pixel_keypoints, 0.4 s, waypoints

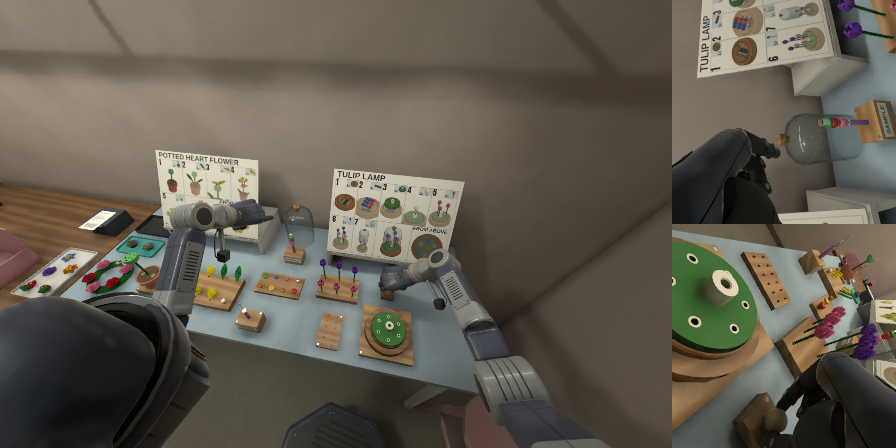R 187 233 799, -3 48 88, -100 6 -7, 10, tips 15 29 125, 15 64 126, 7 44 74, -10 40 66, -21 39 60. L -269 -5 735, -27 14 95, -91 30 -30, 72, tips 15 12 123, 16 -105 124, 6 -44 75, -10 -40 66, -22 -39 60. Base. Camera 1572, 0 -71 -71

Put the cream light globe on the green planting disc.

R561581492554594493549595494t505536483i507465482m500500495r500500495l501501495 L414487500405502502430491498t500500500i500500500m500500500r500500500l501500500 B500500500
